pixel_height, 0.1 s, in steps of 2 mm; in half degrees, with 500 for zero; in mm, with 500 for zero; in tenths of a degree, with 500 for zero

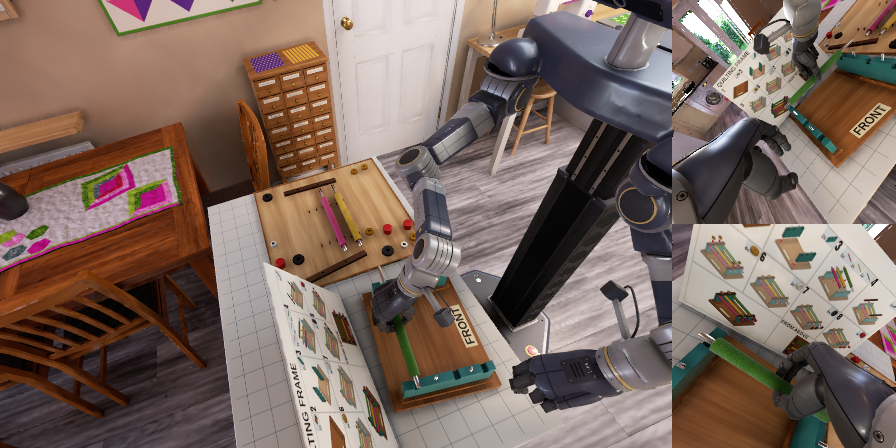R 66 740 320, 21 98 4, -96 21 -19, 16, tips 15 31 124, 24 63 125, 7 63 125, -10 42 56, -22 41 51. L 289 663 165, 0 100 0, 100 0 -1, 32, tips 15 -23 124, 23 -70 125, 6 -70 125, -10 -40 66, -22 -39 60. Base. Camera 1715, -8 76 65, 99 10 0

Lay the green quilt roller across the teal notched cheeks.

R396323485500500500485t502520493i499491497m499491496r500500500l500500500 L536382526500500500499t501500499i500500500m500500500r500500499l500500500 B500500500
